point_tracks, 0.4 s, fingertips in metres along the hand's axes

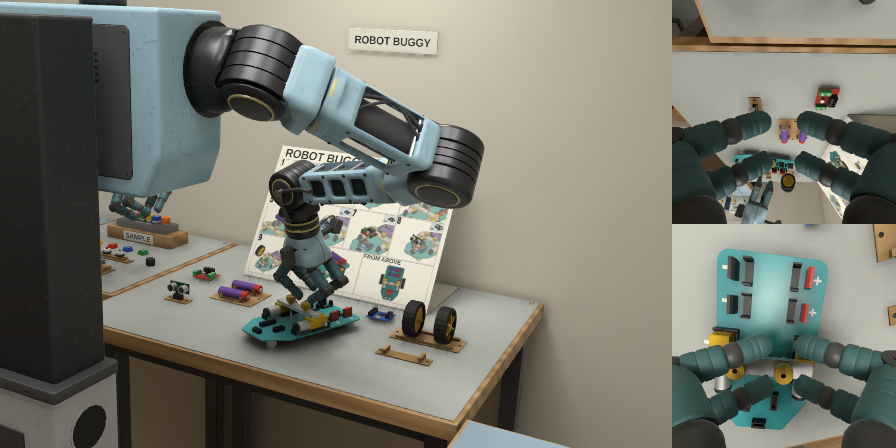R -39 134 1338, 12 90 42, 75 19 -64, 14, tips 19 -15 109, 19 15 109, -19 15 109, -19 -15 109. L -380 -8 1548, 32 94 6, 45 -21 87, 16, tips 19 16 109, 19 -16 109, -19 -16 109, -19 16 109. Base. Camera 534, 4 -97 -25
0: (303.3, 238.4, 1.288)
1: (305.8, 296.9, 1.349)
2: (319.9, 302.0, 1.327)
3 thumb: (0.019, -0.015, 0.109)
4 index: (0.019, 0.015, 0.109)
5 middle: (-0.019, 0.015, 0.109)
6 ring: (-0.019, -0.015, 0.109)
10: (127.7, 163.1, 1.541)
11: (153.6, 217.4, 1.564)
12: (141.8, 221.0, 1.532)
13 thumb: (0.019, 0.016, 0.109)
14 index: (0.019, -0.016, 0.109)
15 middle: (-0.019, -0.016, 0.109)
16 ring: (-0.019, 0.016, 0.109)
base: (0.000, 0.000, 0.000)

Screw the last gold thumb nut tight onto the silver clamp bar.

0: (307.3, 240.7, 1.287)
1: (294.1, 299.8, 1.341)
2: (313.4, 299.7, 1.346)
10: (127.8, 163.1, 1.541)
11: (153.7, 217.4, 1.564)
12: (141.8, 221.0, 1.532)
13 thumb: (0.019, 0.017, 0.109)
14 index: (0.019, -0.017, 0.109)
15 middle: (-0.019, -0.017, 0.109)
16 ring: (-0.019, 0.017, 0.108)
